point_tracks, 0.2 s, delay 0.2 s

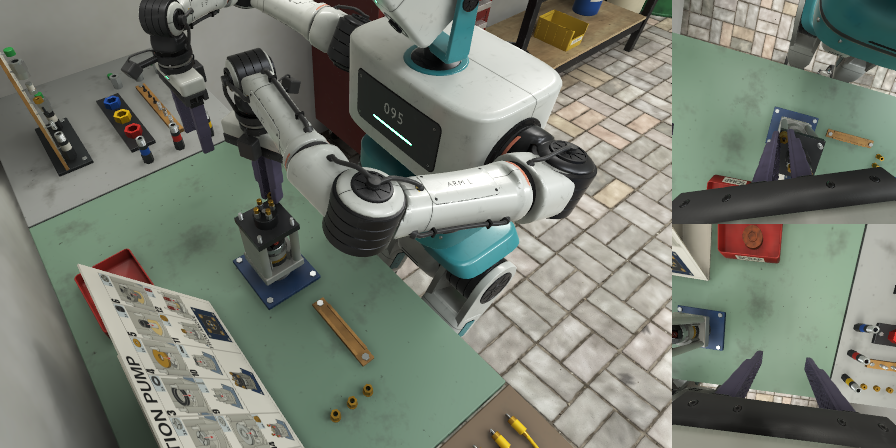R -298 -190 986, 1 65 76, -60 -60 52, 77. L -124 -59 879, 2 64 77, 87 36 -32, 14. Base. Camera 815, -1 -65 -76
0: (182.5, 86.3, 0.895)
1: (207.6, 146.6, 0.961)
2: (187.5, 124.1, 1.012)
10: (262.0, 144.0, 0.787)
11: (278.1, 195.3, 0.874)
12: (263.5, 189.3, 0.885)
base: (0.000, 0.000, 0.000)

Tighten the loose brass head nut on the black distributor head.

0: (182.3, 86.5, 0.895)
1: (207.5, 146.7, 0.961)
2: (187.5, 124.3, 1.011)
10: (261.7, 145.7, 0.786)
11: (270.4, 197.8, 0.871)
12: (270.0, 190.4, 0.884)
